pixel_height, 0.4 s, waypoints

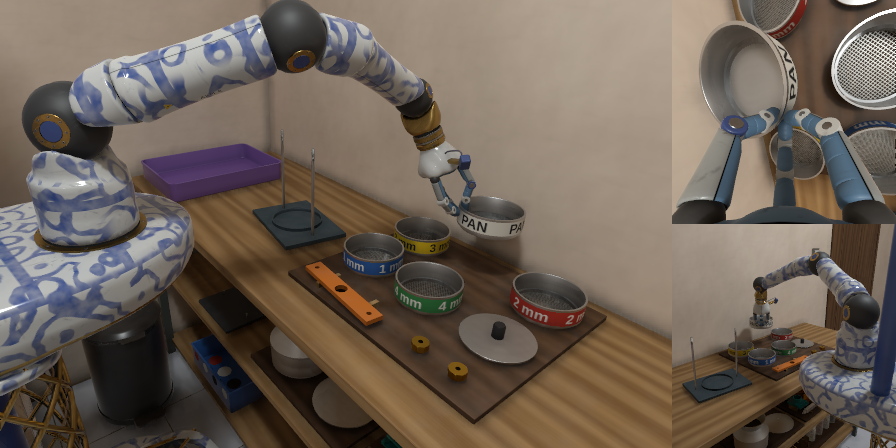R 267 388 898, 45 89 -7, -89 45 8, 3, tips 0 -12 148, 6 5 146, -6 5 146. Base. Camera 553, 1 43 90, 100 -3 0

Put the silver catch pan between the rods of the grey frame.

R449155272500486500498t500508495i493495495m507495496 B500500500
